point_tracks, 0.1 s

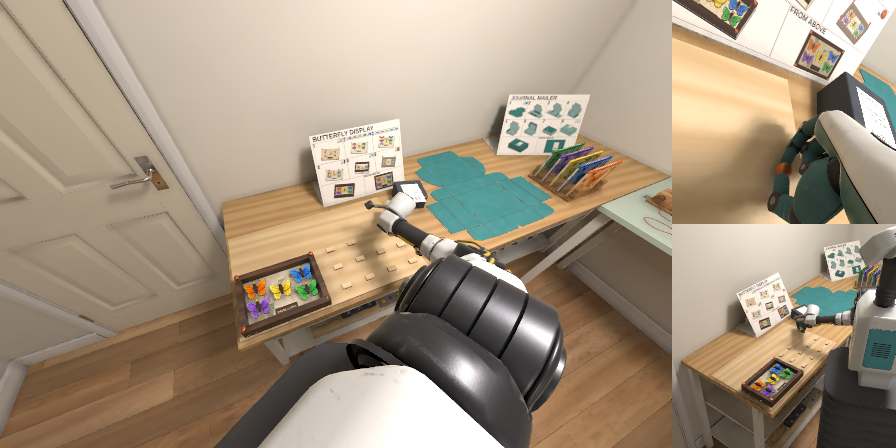R 208 -9 963, 0 66 75, 13 -75 65, 4, tips 18 33 106, 18 59 108, 7 44 64, -10 41 58, -22 41 53. Base. Head -46 49. Camera 739, 0 -66 -75
0: (390.5, 199.5, 0.873)
1: (385.5, 222.9, 0.955)
2: (385.4, 218.7, 0.971)
3: (0.018, 0.033, 0.106)
4: (0.018, 0.059, 0.108)
5: (0.007, 0.044, 0.064)
6: (-0.010, 0.041, 0.058)
7: (-0.022, 0.041, 0.053)
base: (0.000, 0.000, 0.000)
head: (-0.800, 0.849)

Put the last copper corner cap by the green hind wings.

0: (387.7, 194.5, 0.849)
1: (383.3, 218.4, 0.934)
2: (383.0, 214.6, 0.947)
3: (0.018, 0.035, 0.105)
4: (0.019, 0.055, 0.106)
5: (0.007, 0.045, 0.064)
7: (-0.021, 0.041, 0.052)
